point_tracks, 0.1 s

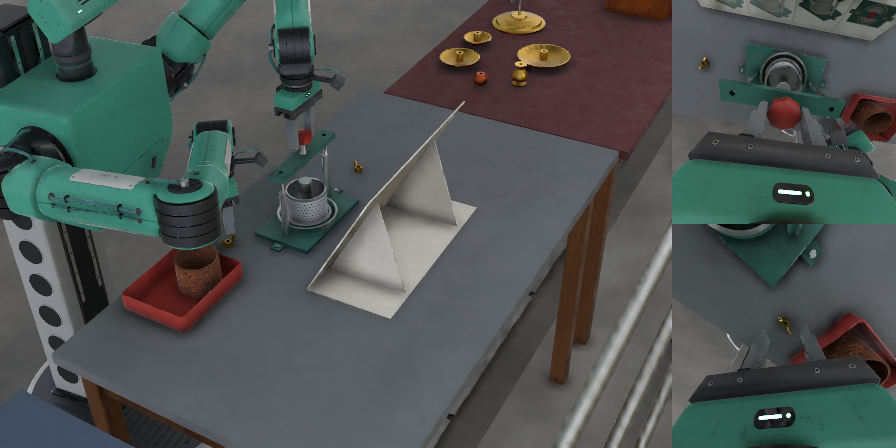R -236 -6 1965, 5 81 59, 36 53 -76, 46. L -73 -185 1938, 4 81 59, -52 52 -67, 47. Camera 1212, -5 -80 -59
0: (218.2, 173.3, 1.895)
1: (220.9, 212.1, 1.991)
2: (229.2, 228.6, 1.940)
10: (296.5, 84.9, 1.867)
11: (291.6, 143.0, 1.915)
12: (309.0, 128.6, 1.960)

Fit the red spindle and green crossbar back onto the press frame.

0: (218.2, 173.3, 1.895)
1: (220.8, 212.1, 1.990)
2: (229.2, 228.6, 1.940)
10: (296.7, 87.7, 1.872)
11: (293.0, 144.5, 1.923)
12: (307.8, 132.2, 1.961)
